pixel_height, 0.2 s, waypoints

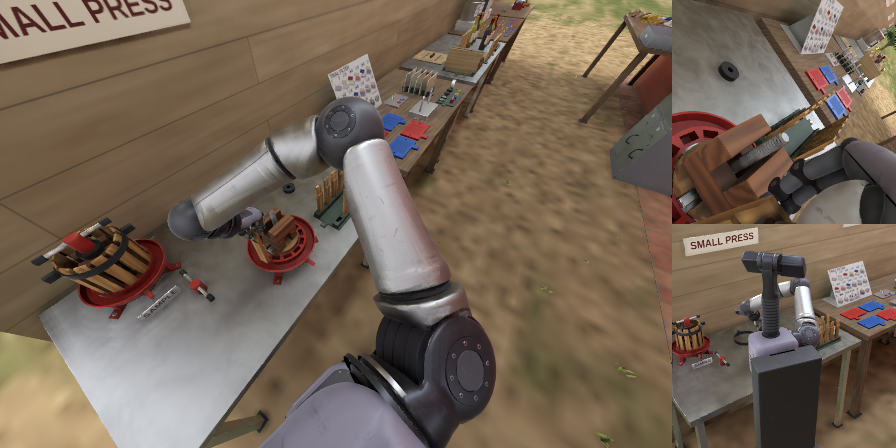R -209 470 334, 1 100 2, 42 -2 91, 4, tips 13 30 105, 20 46 105, 6 45 105, -8 36 47. Base. Head -40 52. Camera 713, 0 79 61, 100 0 0

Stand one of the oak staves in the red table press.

R247229231500509501496t501512496i499495498m499495498r500499501 B500500500 E503501
